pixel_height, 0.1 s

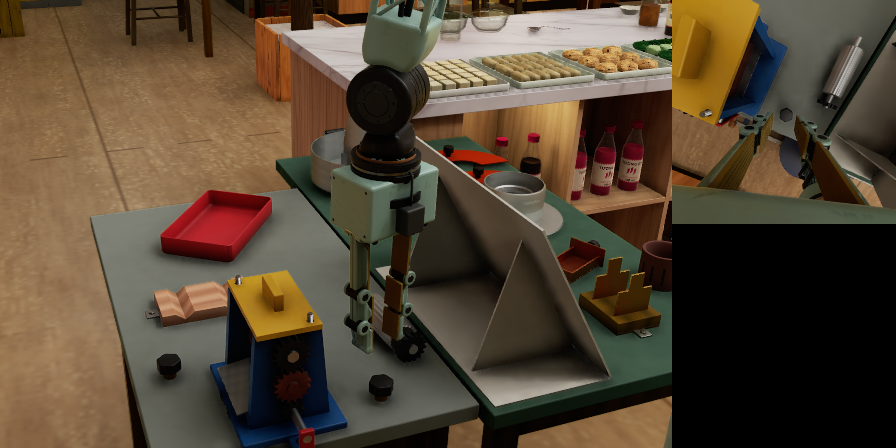R 65 634 994, -1 100 0, 78 0 63, 44. Base. Camera 756, 0 43 90, 100 -1 0

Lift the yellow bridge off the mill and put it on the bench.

R366295172499511499490 B500500500
